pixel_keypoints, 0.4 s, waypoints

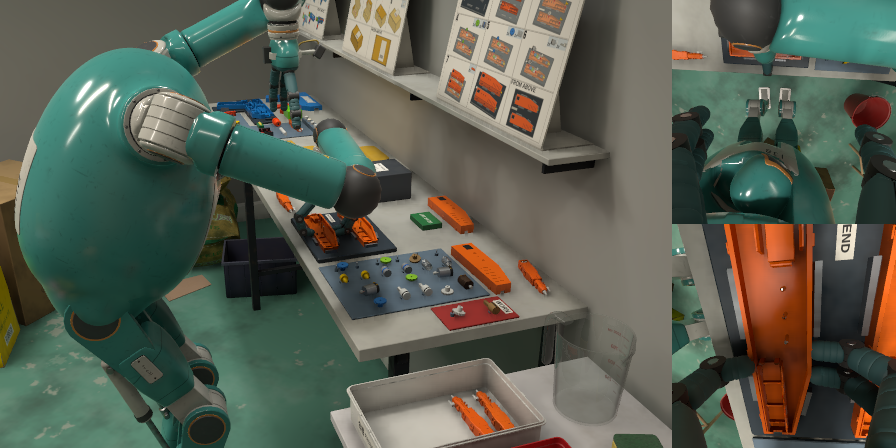R -26 28 1592, -6 93 36, 96 -5 29, 42, tips 0 -32 129, 12 27 129, -12 27 129. L -98 -224 1414, 2 92 39, 30 37 -88, 126, tips 0 75 145, 12 -74 147, -12 -74 147. Base. Camera 661, -2 -92 -39

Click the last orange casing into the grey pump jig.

R490438499477514500497513497t500523490i500483494m500482494 L449243500 B500500500
